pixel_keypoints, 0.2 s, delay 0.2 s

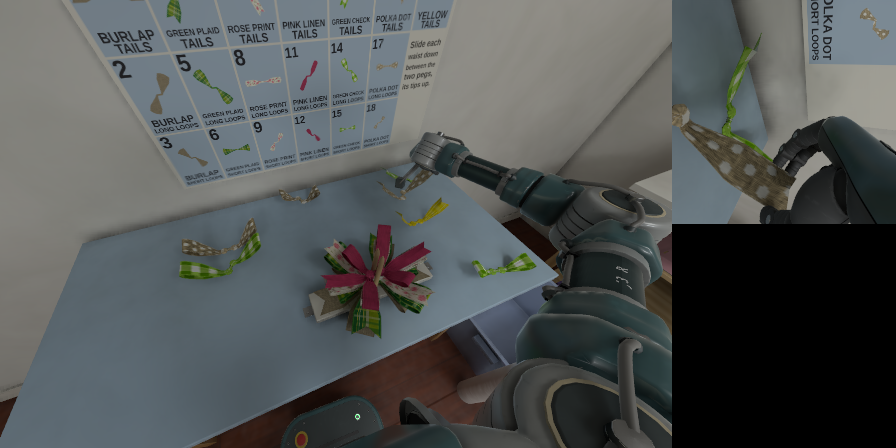R 307 -185 748, 68 25 69, -37 -70 61, 37, tips 15 19 124, 23 71 126, 6 70 125, -10 43 56, -22 42 51. Base. Head -17 49. Camera 1408, 0 -66 -75

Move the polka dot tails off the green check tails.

R574392506594423511586412499t502521495i499490498m500490497r499500500l500500500 B500500500
